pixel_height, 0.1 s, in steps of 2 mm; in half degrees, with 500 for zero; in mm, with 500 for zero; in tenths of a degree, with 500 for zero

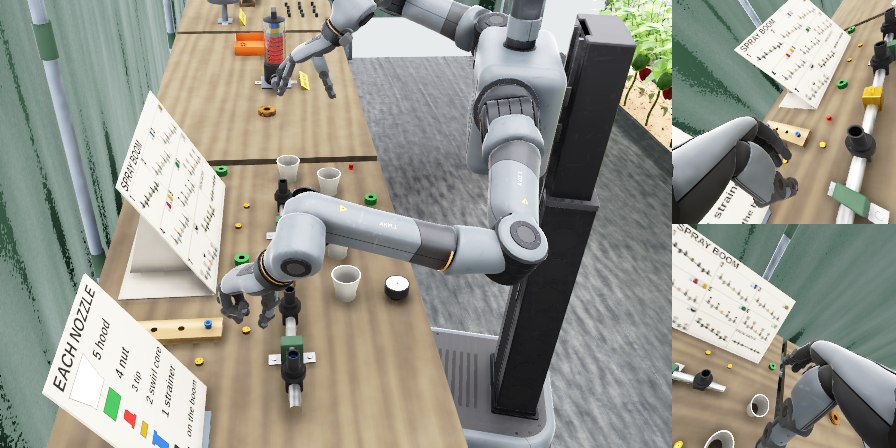R -56 597 1386, 0 100 0, -98 0 18, 96, tips 17 -13 122, 29 106 124, 6 107 125, -18 107 121. L -124 743 789, 0 100 0, 88 0 -47, 25, tips 17 -26 123, 25 -68 124, 6 -67 124, -13 -40 66. Base. Camera 1716, 1 57 82, 100 -2 0

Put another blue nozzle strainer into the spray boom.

R306090560500500500500 L235308482499518501500t500500500i500500500m500500500r500500499 B500500500
